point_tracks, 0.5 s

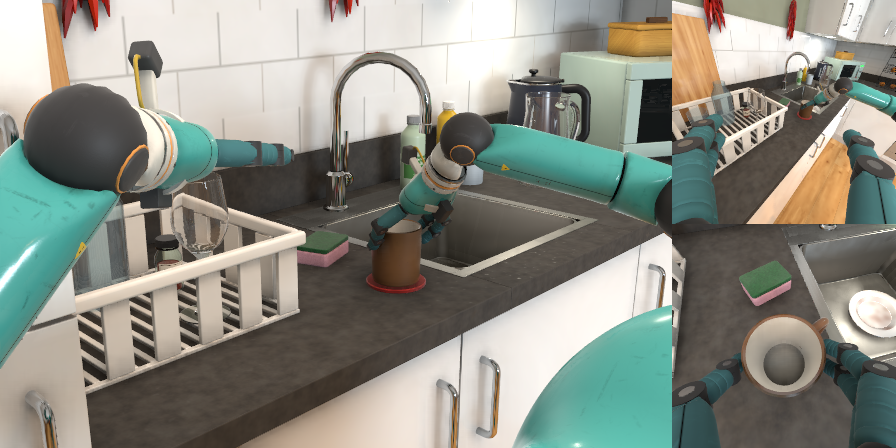R 100 19 1254, -33 57 75, 84 -19 51, 77, tips 0 -48 145, 12 47 147, -12 46 147. L -123 -59 721, 12 -4 99, 99 -3 -13, 126, tips 0 75 145, 12 -74 147, -12 -74 147. Camera 471, -1 -96 -29
0: (430.4, 189.3, 1.164)
1: (373.3, 241.6, 1.229)
2: (423.0, 229.3, 1.279)
3: (0.000, -0.048, 0.145)
4: (0.012, 0.047, 0.147)
5: (-0.012, 0.046, 0.147)
10: (151.7, 151.6, 0.602)
11: (278.0, 154.5, 0.712)
12: (120.9, 161.6, 0.731)
13: (0.000, 0.075, 0.145)
14: (0.012, -0.074, 0.147)
15: (-0.012, -0.074, 0.147)

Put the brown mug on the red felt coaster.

0: (445.2, 159.7, 1.122)
1: (376.3, 217.6, 1.180)
2: (444.3, 201.9, 1.246)
3: (0.000, -0.064, 0.145)
4: (0.012, 0.062, 0.147)
5: (-0.012, 0.063, 0.146)
10: (151.8, 151.4, 0.602)
11: (278.2, 154.3, 0.712)
12: (121.0, 161.4, 0.731)
